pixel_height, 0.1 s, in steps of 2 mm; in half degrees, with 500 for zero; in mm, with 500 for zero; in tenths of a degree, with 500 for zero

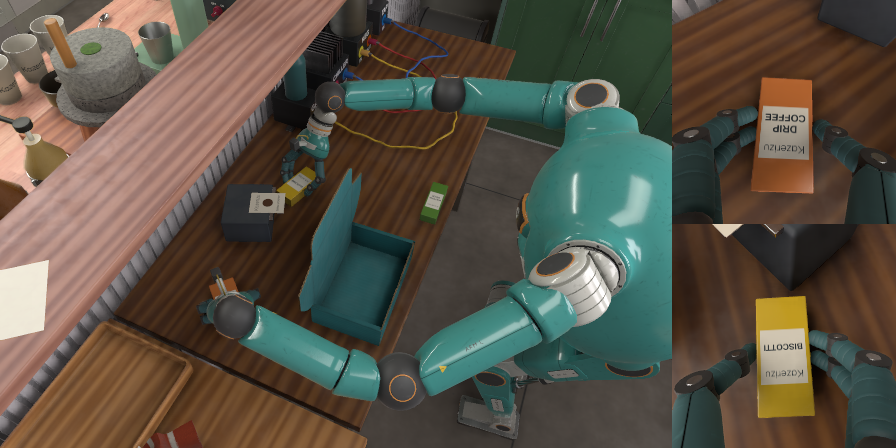R -95 985 884, -35 86 -39, -75 0 66, 49, tips 0 -34 146, 12 31 147, -12 34 147. L -231 981 543, -25 79 56, 91 0 41, 56, tips 0 38 146, 12 -34 147, -12 -34 147. Base. Camera 1808, 0 79 61, 100 0 0

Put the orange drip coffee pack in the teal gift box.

R298183411500500500496t500501500i500499500m500494500 L227301413500500500481t500495500i500505500m500506500 B500500500
